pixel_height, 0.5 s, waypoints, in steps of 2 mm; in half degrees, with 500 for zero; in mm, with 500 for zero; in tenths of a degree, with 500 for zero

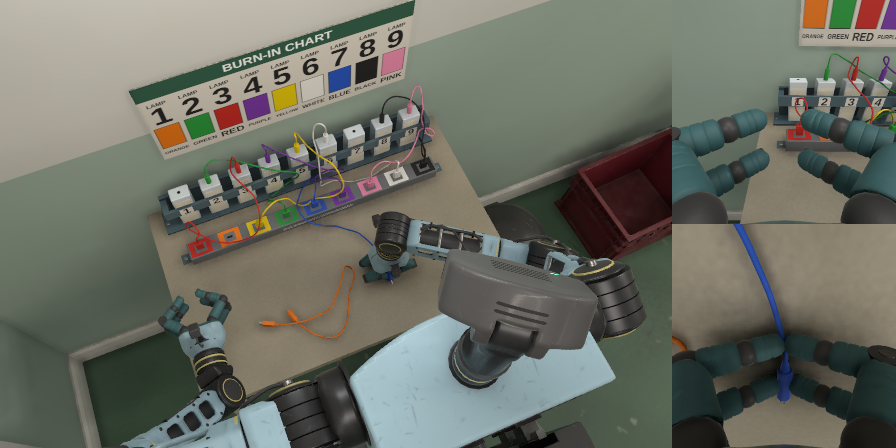R 100 1334 485, 0 100 1, 95 0 32, 0, tips 19 -7 108, 19 8 108, -19 11 107, -19 -11 107. L -302 1149 370, -37 9 92, 93 0 37, 22, tips 19 19 109, 19 -19 109, -19 -19 109, -19 19 109. Base. Camera 2125, -1 91 41, 100 1 0

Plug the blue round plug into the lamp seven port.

R386266405500500500500t500505497i500493495m500494496r500506496 L189292488500500500500t500500500i500499500m500499500r500500499 B500500500
